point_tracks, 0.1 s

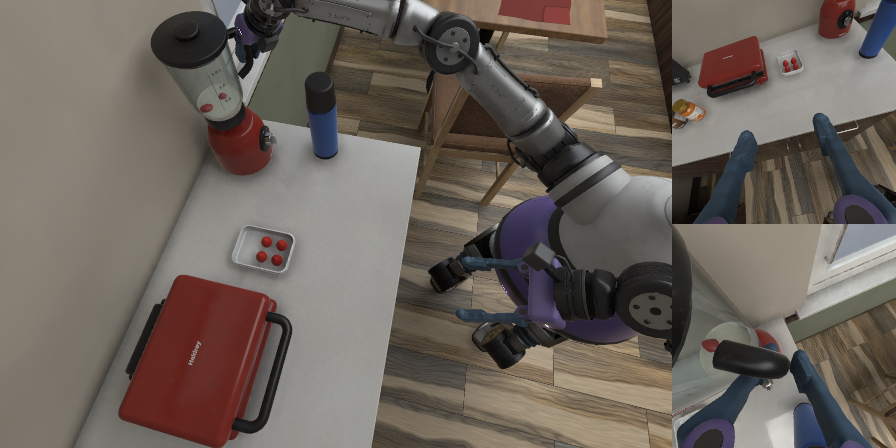R -202 -394 733, -46 4 88, 75 -51 42, 17. L 215 103 510, -70 9 71, 26 -89 37, 70. Camera 1725, -3 -38 -92
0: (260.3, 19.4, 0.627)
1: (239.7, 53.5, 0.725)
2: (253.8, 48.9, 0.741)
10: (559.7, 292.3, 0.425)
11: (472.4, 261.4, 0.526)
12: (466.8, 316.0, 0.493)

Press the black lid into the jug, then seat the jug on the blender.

0: (262.0, 18.7, 0.627)
1: (243.3, 51.9, 0.727)
2: (250.9, 49.6, 0.736)
10: (561.3, 292.8, 0.424)
11: (473.5, 261.7, 0.526)
12: (467.9, 316.4, 0.492)
